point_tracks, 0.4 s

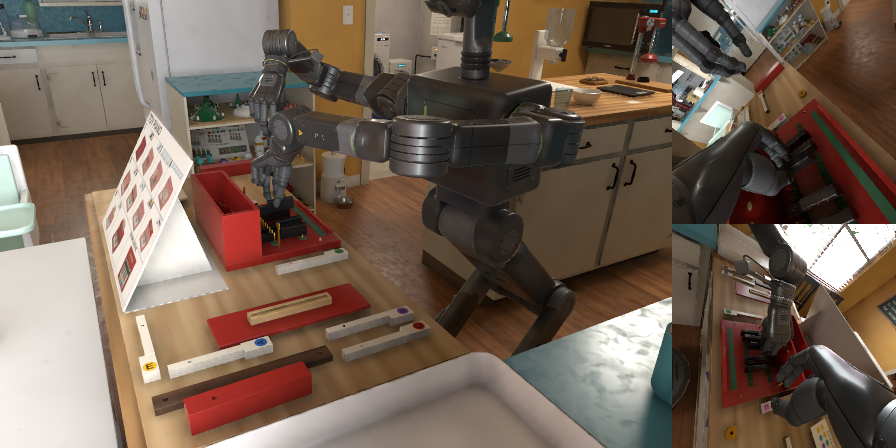R -153 -230 1307, -1 91 42, -23 40 -88, 22, tips 15 29 124, 23 66 126, 6 65 126, -10 40 66, -21 39 60. L -139 -58 1217, -11 92 37, 46 38 -81, 7, tips 13 -36 125, 22 -57 126, 4 -59 125, -10 -40 66, -21 -39 59. Base. Camera 1416, 1 -91 -42
0: (271.5, 80.6, 1.256)
1: (276.1, 128.1, 1.325)
2: (270.4, 132.3, 1.288)
3: (0.015, 0.029, 0.124)
4: (0.023, 0.066, 0.126)
5: (0.006, 0.065, 0.126)
6: (-0.010, 0.040, 0.066)
7: (-0.021, 0.039, 0.060)
10: (278.2, 147.1, 1.173)
11: (276.8, 200.0, 1.206)
12: (272.5, 196.0, 1.228)
13: (0.013, -0.036, 0.125)
14: (0.022, -0.057, 0.126)
15: (0.004, -0.059, 0.125)
16: (-0.010, -0.040, 0.066)
17: (-0.021, -0.039, 0.059)
base: (0.000, 0.000, 0.000)

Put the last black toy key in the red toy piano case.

0: (271.5, 80.6, 1.256)
1: (276.1, 128.1, 1.325)
2: (270.3, 132.3, 1.288)
3: (0.015, 0.028, 0.125)
10: (277.4, 149.7, 1.172)
11: (276.4, 201.7, 1.212)
12: (272.8, 198.6, 1.227)
13: (0.015, -0.052, 0.119)
14: (0.021, -0.048, 0.122)
15: (0.005, -0.052, 0.122)
16: (-0.010, -0.041, 0.066)
